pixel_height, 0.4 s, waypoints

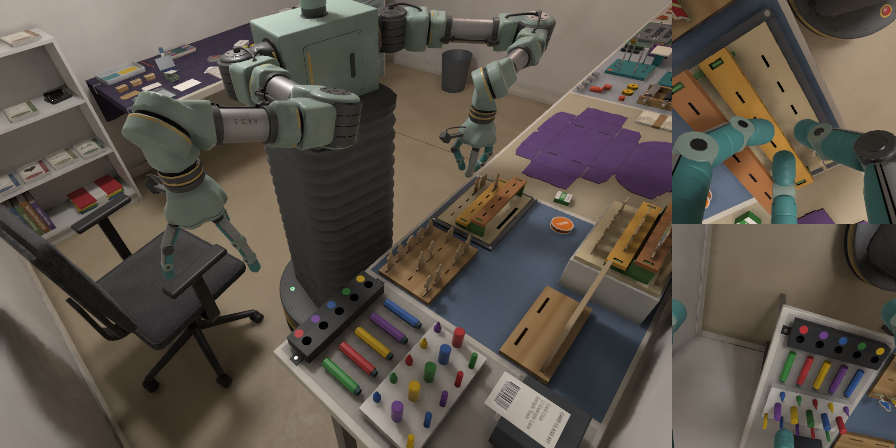R -248 473 456, 0 100 0, 85 0 53, 142, tips 0 -82 147, 71 41 147, -71 41 147. L 301 633 857, -5 100 3, -72 -5 69, 18, tips 0 17 146, 15 -8 146, -15 -9 146. Base. Camera 781, -6 68 73, 100 9 0

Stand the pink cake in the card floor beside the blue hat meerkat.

R214249308500500500500i500500500 L439196131500501499501t500501500i500500500m500500500 B500500500
